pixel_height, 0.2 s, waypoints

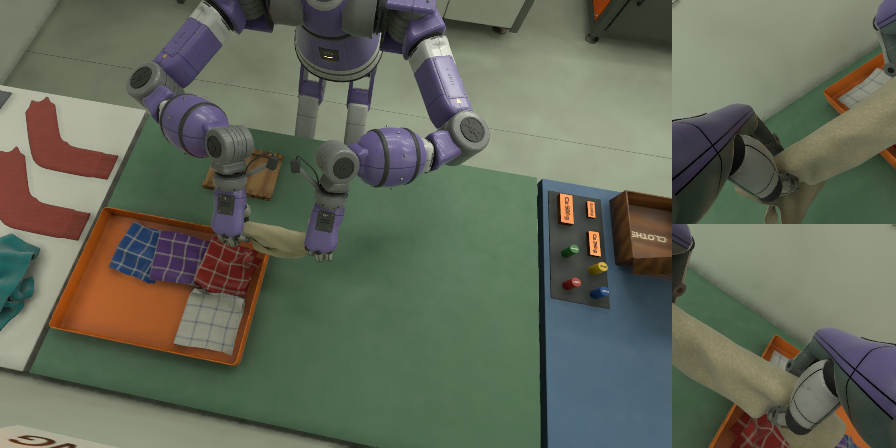R -193 799 294, 2 100 -8, -18 -7 -98, 7, tips 15 26 124, 23 48 125, 5 47 126, -12 46 121. L -30 798 264, -5 100 -7, 18 8 98, 1, tips 17 -35 124, 20 -53 126, 3 -49 127, -13 -47 122. Base. Camera 971, 2 93 38, 100 -2 0

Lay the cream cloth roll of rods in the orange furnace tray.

R243236172500500500493t502518495i497489495m500495497r501498499 L315249173500500500499t500481494i500511496m502508496r501502499 B502491500
